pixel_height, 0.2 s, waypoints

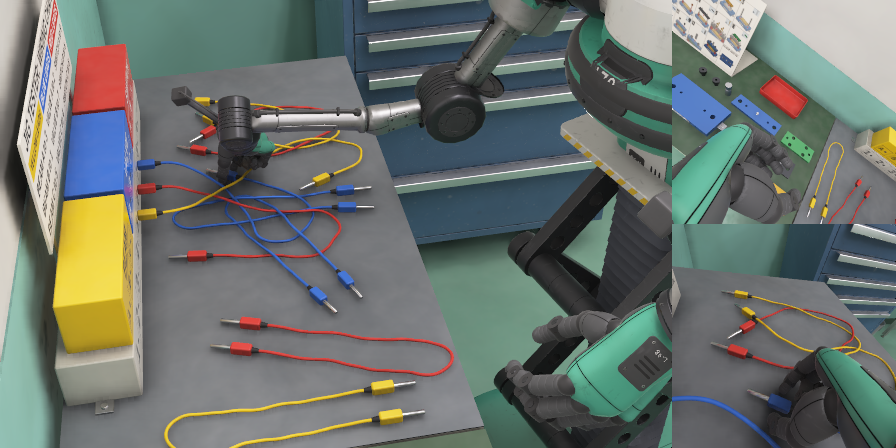R -215 923 1308, -35 93 12, 40 3 91, 14, tips 15 26 124, 15 67 125, 7 43 74, -10 40 66, -21 39 60. L 157 621 582, -47 57 68, 57 -40 72, 25, tips 15 -26 124, 21 -67 126, 4 -67 125, -12 -68 122, -27 -69 109. Base. Camera 939, -2 62 78, 100 3 0

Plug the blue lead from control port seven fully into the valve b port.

R228170016500500500495t500504500i500495500m500500500r500500500l500500500 L533354318500500500501m500500500r500500500l500500500 B500500500
